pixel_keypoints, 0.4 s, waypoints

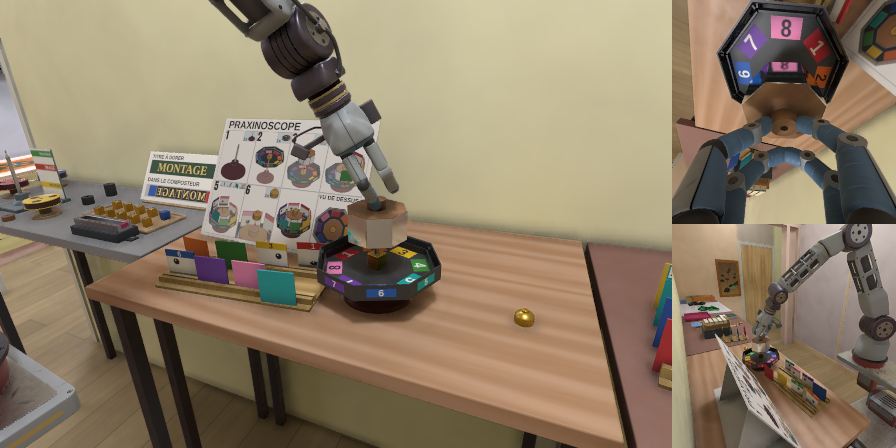R 74 -50 636, 50 79 35, -6 -37 93, 22, tips 18 -18 146, 18 20 146, -18 5 141, -18 -5 141. Base. Camera 380, -5 -93 -37

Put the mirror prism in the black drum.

R509376515546476525544468503t500531485i501456473m500473481r500527482
